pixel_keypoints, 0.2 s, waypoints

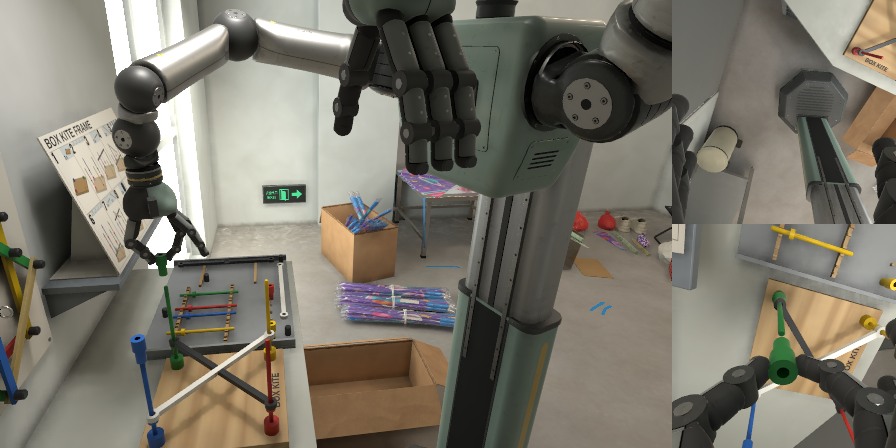R -341 59 838, 1 91 40, 88 -21 44, 14, tips 0 -17 144, 23 78 145, 0 14 146, -23 78 145. L 43 -80 374, -2 93 38, -47 -34 81, 126, tips 0 76 145, 23 -74 147, 0 -74 147, -23 -74 147. Base. Camera 670, 2 -93 -38

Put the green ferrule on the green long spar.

R315465509321553511331550504t500512495i500501500m500483492r500500500 L557134499 B500500500
